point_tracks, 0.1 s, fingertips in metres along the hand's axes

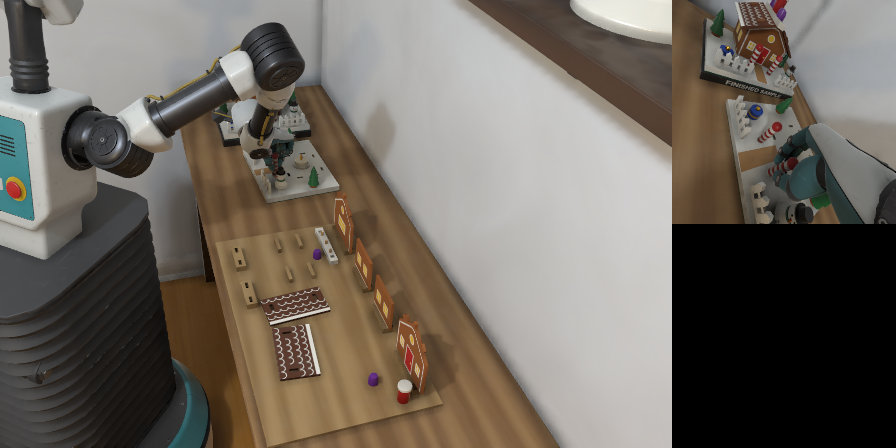R -161 -157 1687, 4 78 63, 42 -58 69, 6, tips 15 37 123, 24 58 125, 7 59 125, -10 43 56, -22 42 51. Base. Camera 955, 3 -80 -60
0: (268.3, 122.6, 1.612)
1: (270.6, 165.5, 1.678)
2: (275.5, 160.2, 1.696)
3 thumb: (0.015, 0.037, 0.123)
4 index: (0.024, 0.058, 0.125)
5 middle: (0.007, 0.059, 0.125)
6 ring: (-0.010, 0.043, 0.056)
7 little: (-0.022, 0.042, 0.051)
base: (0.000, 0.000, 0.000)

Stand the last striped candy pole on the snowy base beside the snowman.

0: (268.4, 124.4, 1.614)
1: (271.3, 166.5, 1.683)
2: (275.0, 162.5, 1.697)
3 thumb: (0.015, 0.043, 0.121)
4 index: (0.023, 0.055, 0.124)
5 middle: (0.005, 0.053, 0.123)
